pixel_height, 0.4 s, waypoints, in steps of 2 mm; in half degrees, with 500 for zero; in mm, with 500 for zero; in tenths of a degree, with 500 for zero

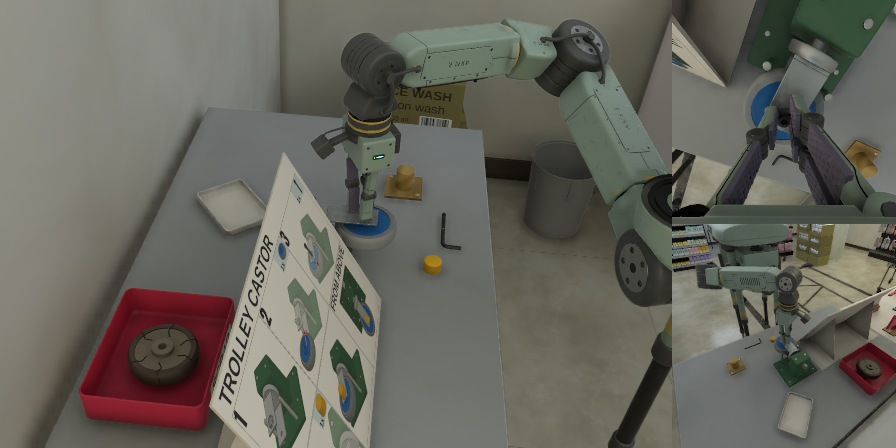R 66 710 920, 0 100 1, -34 -1 94, 12. Base. Camera 1653, 2 63 78, 100 -3 0

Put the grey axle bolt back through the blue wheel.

R362205470499540500495
